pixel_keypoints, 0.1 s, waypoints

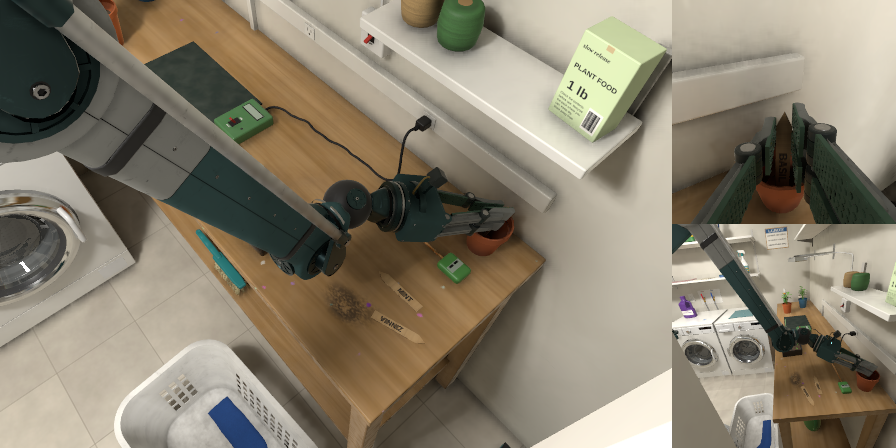R 301 -22 951, 93 4 36, 18 82 -55, 17. Camera 896, 0 -56 -83

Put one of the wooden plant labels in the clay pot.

R601479504650469507658498502
